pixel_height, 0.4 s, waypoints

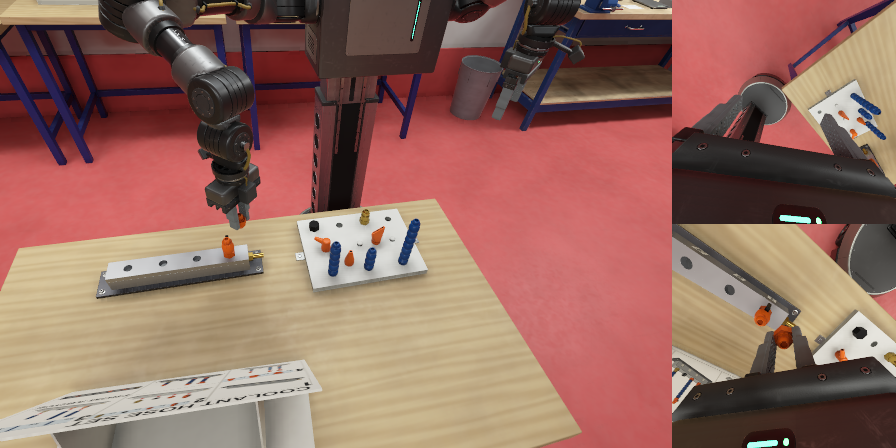R -166 586 562, 1 100 1, 48 -1 88, 23. L 430 391 792, 0 100 0, -60 0 -80, 110. Base. Camera 729, 6 72 69, 100 -8 0

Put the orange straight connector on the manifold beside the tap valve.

R195230137500478500477 L506103337 B500500500
